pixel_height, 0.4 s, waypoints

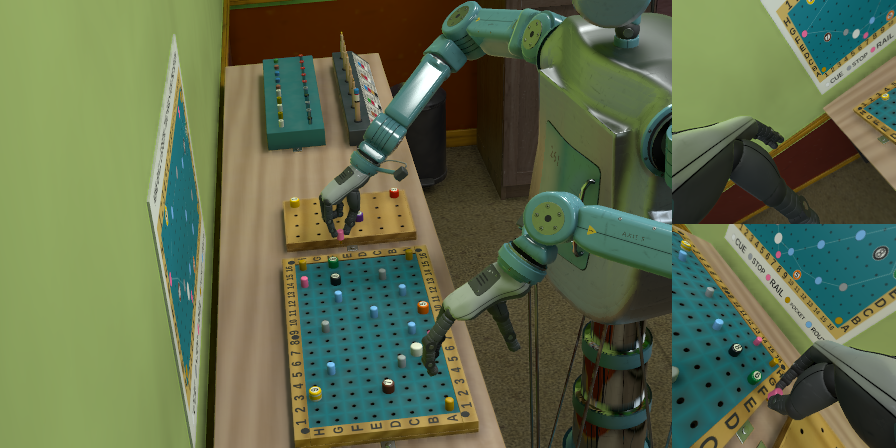R -63 1104 1850, -6 100 -2, -94 -6 -34, 3, tips 15 33 125, 16 58 126, 7 44 65. L 127 861 1104, 0 100 0, 97 0 25, 96, tips 15 12 123, 21 -106 124, 4 -106 125. Base. Camera 1189, -3 51 86, 100 6 0

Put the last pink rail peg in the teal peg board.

R341256084500500500497t501509498i501491497m500501498 L471352328 B500500500
